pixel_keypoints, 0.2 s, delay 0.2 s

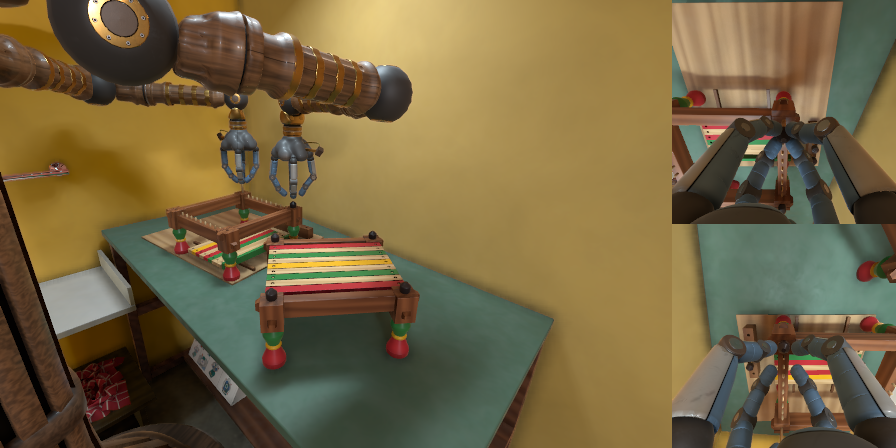R -143 -110 1087, -4 93 36, -99 2 -17, 36, tips 0 -28 179, 28 0 178, 0 28 179, -28 0 178. L -356 -173 1234, -3 93 37, -16 -37 92, 15, tips 0 17 178, 17 0 178, 0 -18 178, -17 0 179. Base. Camera 517, 3 -93 -37

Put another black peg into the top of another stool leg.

R456396501466449501446450500i500500500m500500500 L403395509406442504406443514t500479487i467501477m501533478r534499476 B500500500
